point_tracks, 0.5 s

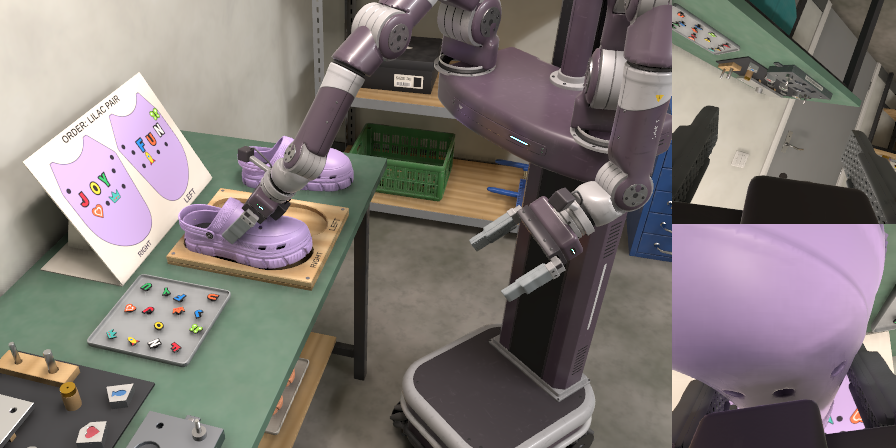R -196 -2 1415, -62 52 59, -28 55 -79, 82. L 245 65 1071, -81 55 18, 33 70 -63, 94. Base. Camera 903, -1 -81 -58
0: (272.1, 189.5, 1.344)
1: (248.1, 208.6, 1.455)
2: (228.7, 236.2, 1.374)
10: (561.9, 222.4, 1.049)
11: (512.2, 293.8, 1.035)
12: (476.8, 239.0, 1.107)
base: (0.000, 0.000, 0.000)

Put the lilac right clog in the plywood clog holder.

0: (270.7, 186.6, 1.339)
1: (248.8, 209.2, 1.447)
2: (231.4, 234.4, 1.375)
10: (561.9, 222.5, 1.049)
11: (512.2, 293.9, 1.035)
12: (476.8, 239.0, 1.107)
